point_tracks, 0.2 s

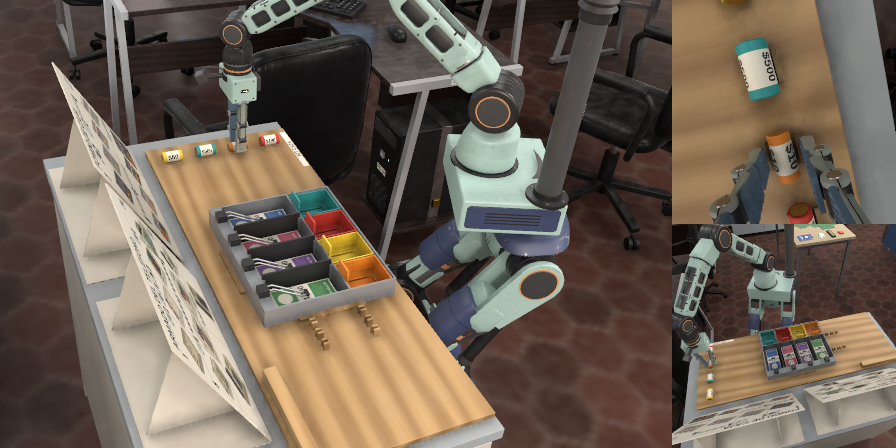R -234 -202 2008, -7 80 60, -41 -57 71, 33. Base. Camera 1103, 7 -80 -60
0: (236.6, 93.3, 1.937)
1: (240.3, 143.8, 1.990)
2: (233.0, 132.8, 2.027)
base: (0.000, 0.000, 0.000)

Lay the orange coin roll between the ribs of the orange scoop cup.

0: (236.7, 93.7, 1.937)
1: (240.3, 144.2, 1.990)
2: (233.0, 133.1, 2.028)
